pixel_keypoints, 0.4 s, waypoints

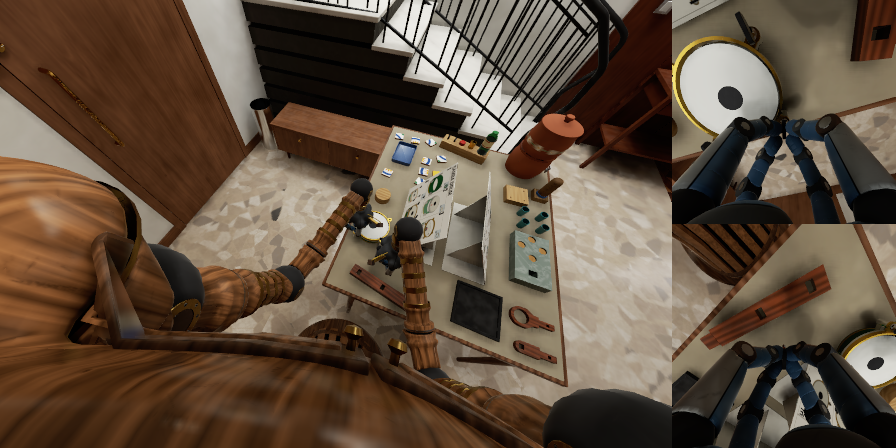R 216 162 913, 0 51 86, 31 -82 48, 6, tips 0 -13 177, 13 1 178, 1 13 178, -13 -1 178. L 95 16 1061, 1 50 87, 7 86 -50, 13, tips 0 17 177, 15 -2 178, 1 -16 177, -15 2 177. Base. Camera 1018, 0 -51 -86

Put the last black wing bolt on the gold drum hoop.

R559518536553540535553535529t504516490i479488486m487479486r518512488 L513488461512519454511498475t500521501i522502501m499479501r478498501
